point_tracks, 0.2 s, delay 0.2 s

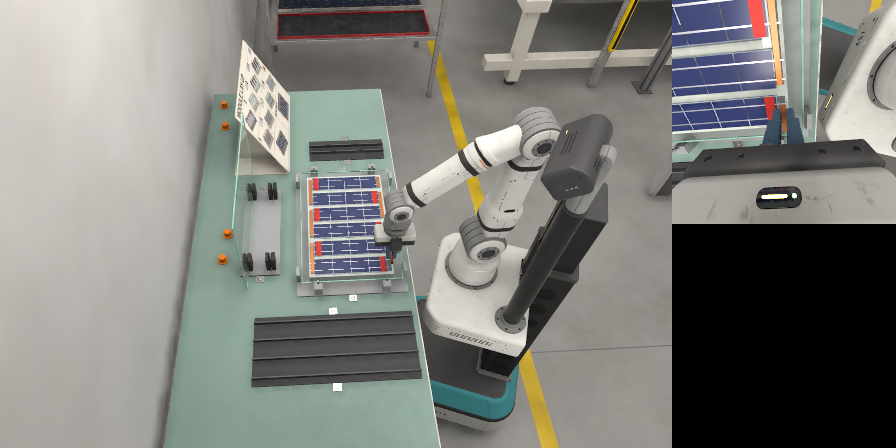R 163 88 1514, -1 61 79, 100 -4 4, 7. Base. Camera 1322, 0 -61 -79
0: (394.2, 228.5, 1.419)
1: (385.7, 253.2, 1.514)
2: (394.8, 252.8, 1.515)
base: (0.000, 0.000, 0.000)

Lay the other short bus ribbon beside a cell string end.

0: (394.0, 228.7, 1.419)
1: (386.0, 253.6, 1.513)
2: (394.3, 253.3, 1.514)
